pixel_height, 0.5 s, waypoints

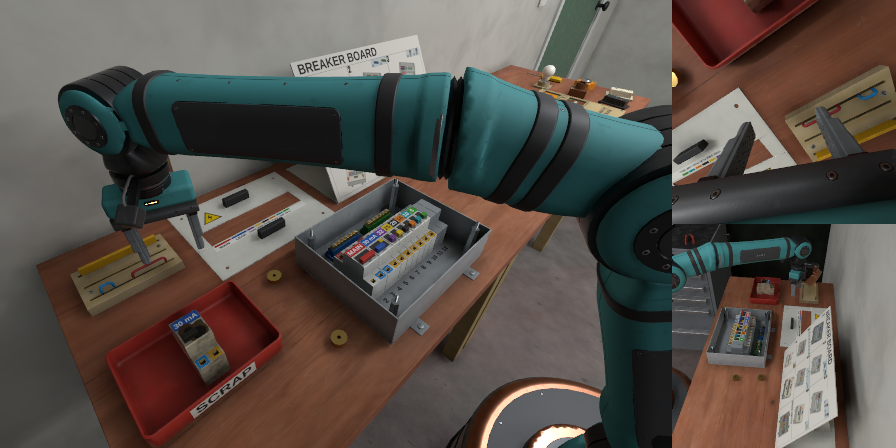R -250 389 382, 0 100 0, -90 0 -44, 70. Base. Camera 460, 2 66 75, 100 -3 0

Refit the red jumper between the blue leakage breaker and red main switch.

R140252059500464500500 B500500500
